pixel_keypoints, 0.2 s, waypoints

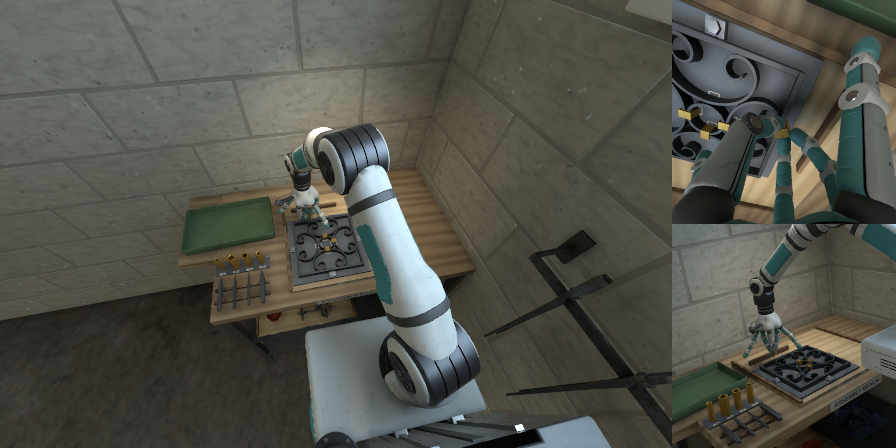R -114 -41 986, 2 62 79, 38 -73 56, 13, tips 0 -13 147, 103 -33 137, 9 12 146, -9 12 147, -102 -33 138. Base. Camera 854, 0 -60 -80

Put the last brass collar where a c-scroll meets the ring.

R470464470474499477474493471t500503498i504499497m498499499r503495497l499499500
